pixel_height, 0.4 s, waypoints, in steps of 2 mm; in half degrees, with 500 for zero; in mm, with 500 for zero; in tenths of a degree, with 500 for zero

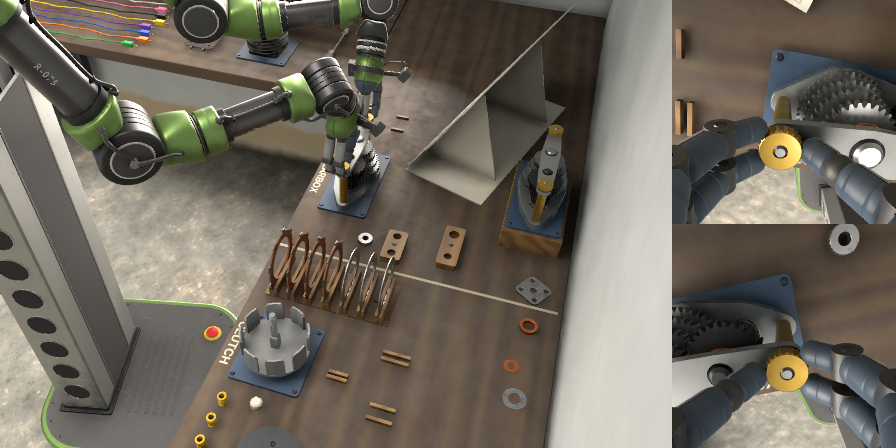R 5 918 1045, -1 100 -2, -43 -2 -90, 21, tips 0 -19 145, 12 19 147, -12 18 147. L 58 920 1198, 0 100 2, -25 2 -97, 20, tips 0 19 145, 12 -19 147, -12 -18 147. Base. Camera 1863, -1 72 69, 100 1 0

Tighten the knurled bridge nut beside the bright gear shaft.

R341160475499408500509t500496500i500504500m500505500 L368114474501408500509t500504500i500496500m500495500 B500501500
